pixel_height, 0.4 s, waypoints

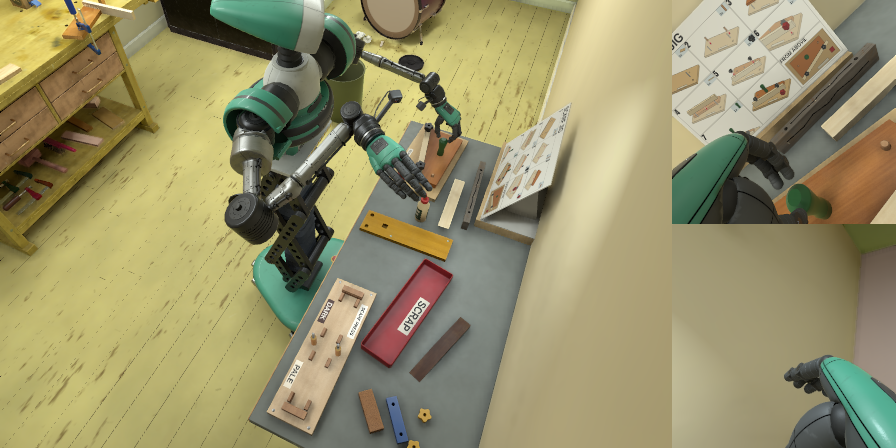R 185 764 671, 67 57 -47, -1 -63 -78, 96, tips 15 -12 123, 21 106 124, 4 106 125, -13 107 122, -28 104 102. L 419 1243 1330, 1 100 0, -85 1 53, 30, tips 19 -24 124, 23 -71 125, 6 -69 125, -10 -43 56, -22 -42 51. Base. Camera 1375, 0 81 59, 100 0 0

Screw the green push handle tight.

R419183610t500500500r500500500 L443122190498491481545t496524500i500476500m501475500r500502506l501502505 B500500500
